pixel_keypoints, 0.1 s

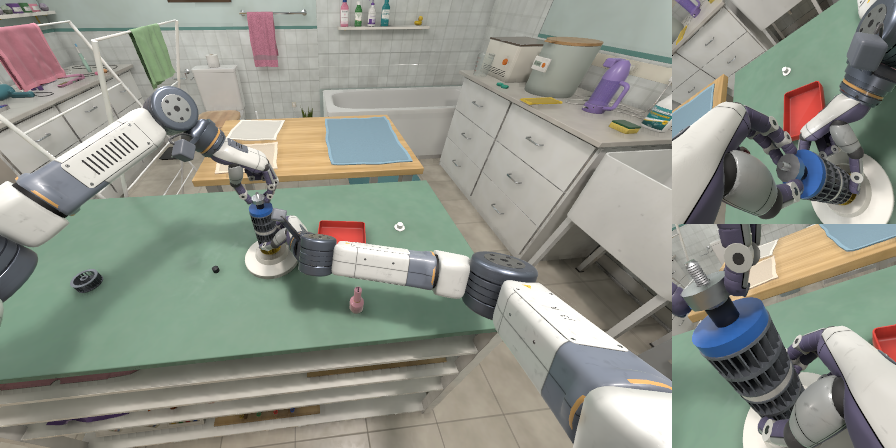R -173 34 671, -80 28 54, 25 -65 71, 49, tips 16 14 124, 24 77 125, 6 77 125, -10 43 56, -22 42 51. L -178 -61 585, 0 73 68, -95 22 -24, 22, tips 15 -28 124, 24 -66 125, 6 -65 125, -10 -40 63, -21 -39 56. Base. Camera 1388, 0 -74 -67

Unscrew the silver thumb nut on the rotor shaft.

R467500503430530511438509496t499523495i499489498m500488497r500500500l501499500 L409385499415461501428457498t501484495i499508498m500507497r500500498l501500498 B500500500
